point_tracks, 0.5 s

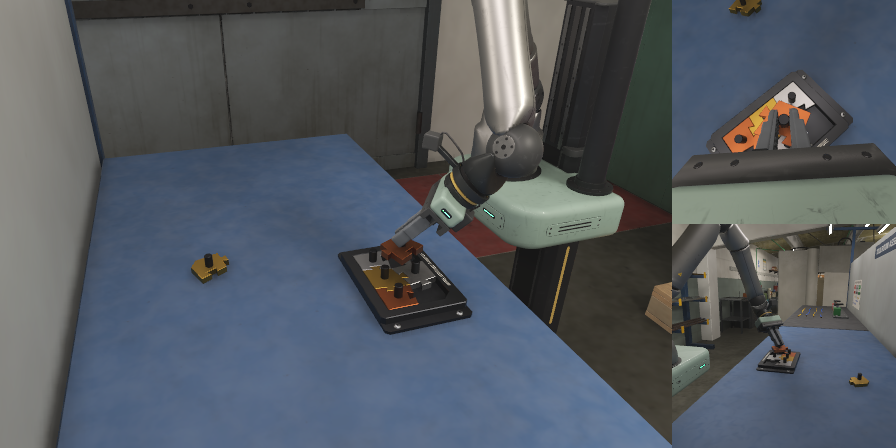R 109 18 878, -64 55 54, 32 -45 84, 13. Base. Camera 517, 0 -88 -47
0: (457.5, 191.8, 0.813)
1: (399.2, 239.0, 0.864)
2: (403.6, 229.6, 0.892)
base: (0.000, 0.000, 0.000)

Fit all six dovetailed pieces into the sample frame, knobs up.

0: (452.7, 189.7, 0.822)
1: (400.6, 226.4, 0.902)
2: (407.1, 222.0, 0.916)
